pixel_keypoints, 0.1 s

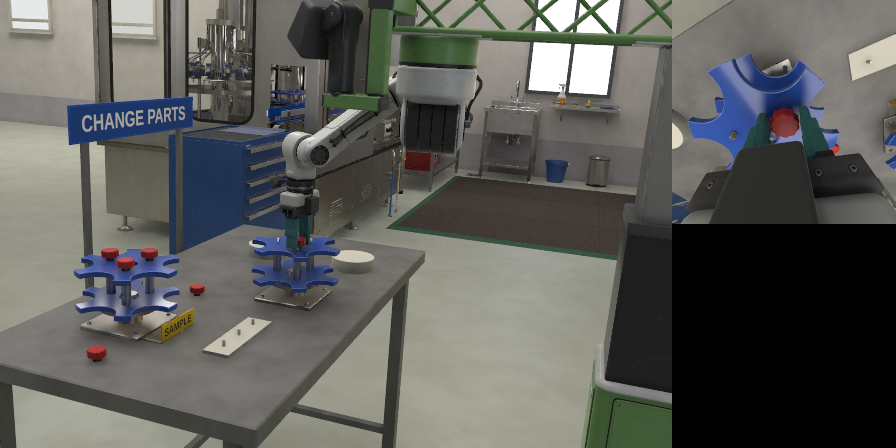R -91 41 1657, -5 97 24, -55 18 -81, 41. Base. Camera 604, 5 -97 -24

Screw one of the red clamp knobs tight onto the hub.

R463451499466519501456529498 B500500500
